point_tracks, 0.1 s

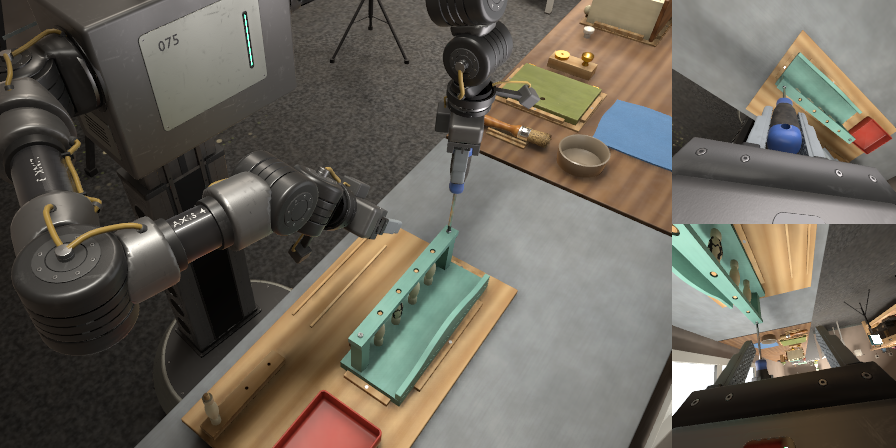R 55 -17 949, 44 6 90, -80 -43 42, 84. L 198 -92 955, 3 68 73, -21 72 -66, 33. Base. Camera 925, -2 -67 -74
0: (336.3, 205.9, 0.841)
1: (396.5, 226.8, 0.927)
2: (343.0, 199.0, 0.971)
10: (467.9, 104.7, 0.867)
11: (456.6, 177.0, 0.937)
12: (458.8, 155.5, 0.972)
base: (0.000, 0.000, 0.000)

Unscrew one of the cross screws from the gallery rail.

0: (336.8, 206.3, 0.841)
1: (396.8, 227.2, 0.927)
2: (343.4, 199.3, 0.971)
10: (468.5, 107.0, 0.866)
11: (460.3, 172.0, 0.948)
12: (455.2, 164.0, 0.961)
